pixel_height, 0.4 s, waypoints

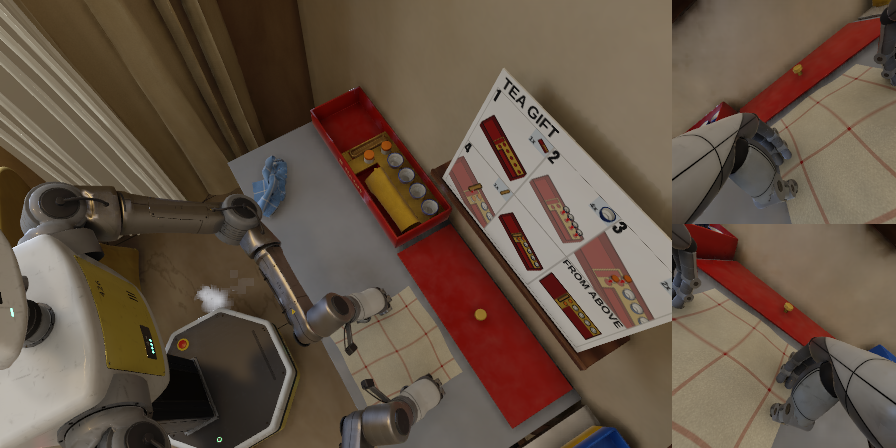R 131 1147 31, 0 100 0, 87 0 49, 30, tips 15 28 134, 25 74 136, 6 74 135, -12 74 131. L 29 1147 225, -1 100 0, -87 0 -49, 30, tips 15 -28 134, 25 -74 135, 7 -73 135, -11 -74 131. Base. Camera 1169, -6 92 39, 100 6 0

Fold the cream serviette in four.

R415390019500500500501t500500500i500500500m500500500 L372313017500500500500t500500500i500500500m500499499r500500500 B500500500
